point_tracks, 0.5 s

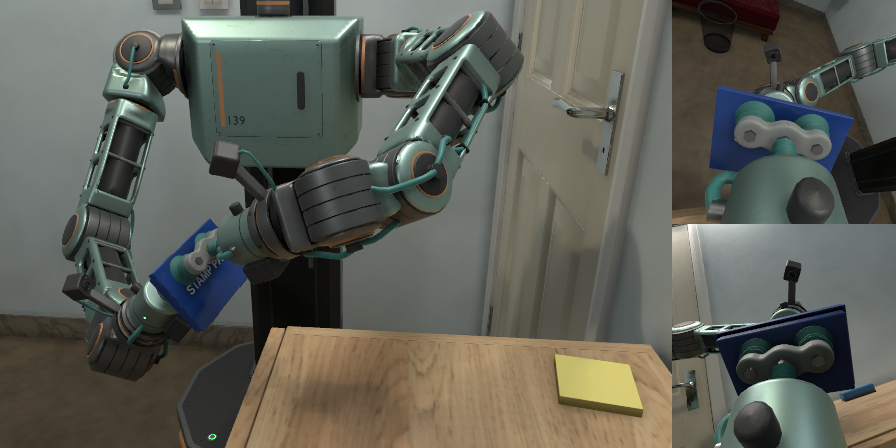R -157 43 622, 58 -59 -56, -31 47 -82, 0. L -153 35 616, -82 29 49, 32 -48 82, 0. Camera 378, 0 -93 -36
0: (144.3, 319.5, 0.689)
1: (193.2, 258.6, 0.630)
2: (183.4, 268.5, 0.613)
10: (278.8, 223.0, 0.557)
11: (196.4, 250.9, 0.625)
12: (186.6, 260.8, 0.608)

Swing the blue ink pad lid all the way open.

0: (135.5, 329.5, 0.702)
1: (181.0, 269.8, 0.643)
2: (171.2, 279.8, 0.626)
10: (295.9, 211.6, 0.544)
11: (208.7, 240.7, 0.610)
12: (199.0, 250.5, 0.594)
